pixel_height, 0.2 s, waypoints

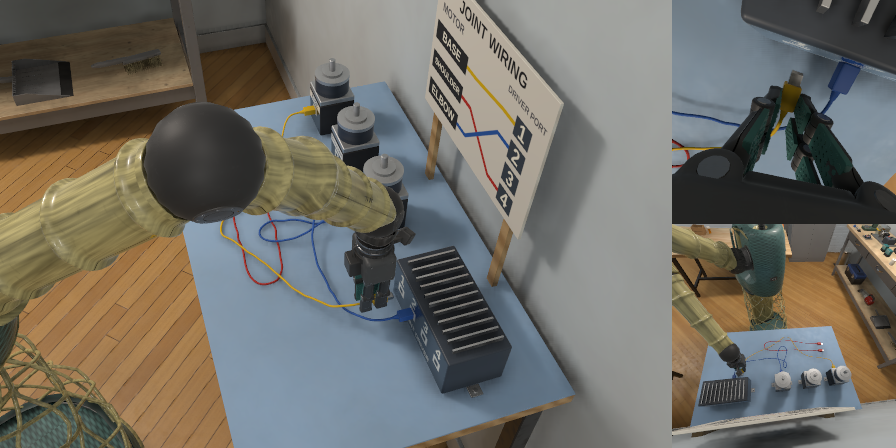R 77 1044 761, 1 100 0, 31 0 -95, 17. Camera 1113, 1 74 67, 100 -1 0

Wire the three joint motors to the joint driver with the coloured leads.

R372294068500501501483
